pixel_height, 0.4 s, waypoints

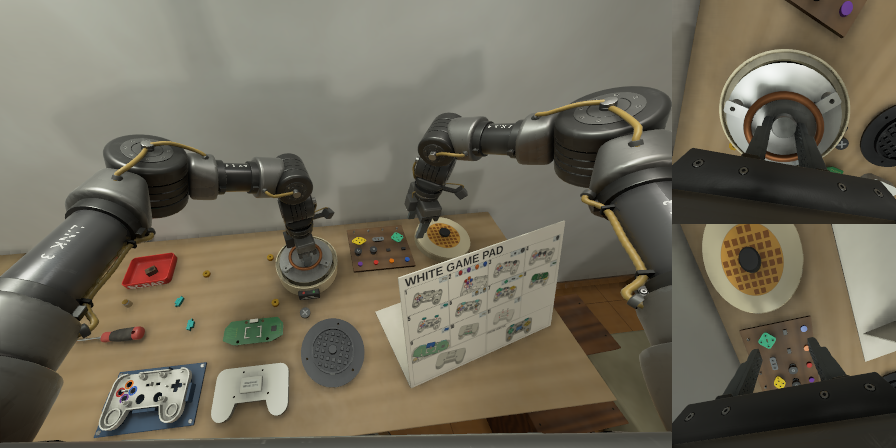R 223 566 483, 0 100 0, 12 0 -99, 64. L -100 618 413, 0 100 0, 34 0 -94, 32. Base. Camera 700, -1 76 65, 100 2 0

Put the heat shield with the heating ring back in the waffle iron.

R415224133500500500500 L305256079500500500468 B500500500
